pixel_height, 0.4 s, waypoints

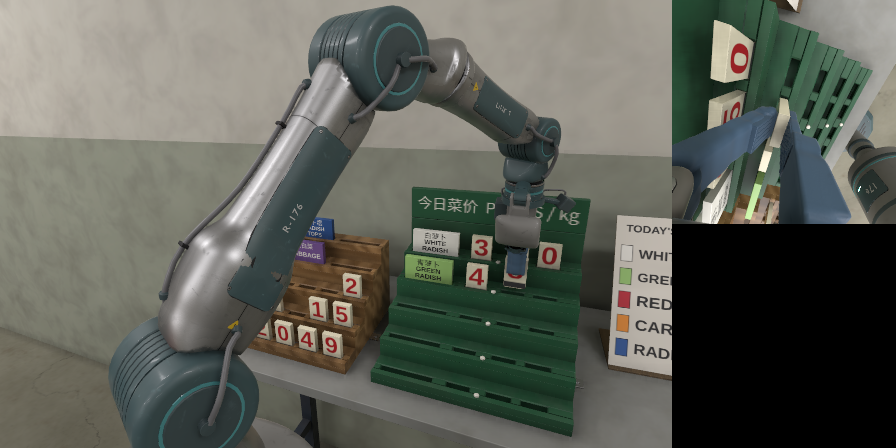R 323 386 749, 2 100 6, -44 6 -90, 11. Base. Camera 593, -2 35 94, 100 6 0

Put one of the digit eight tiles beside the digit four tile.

R515267204500500500489
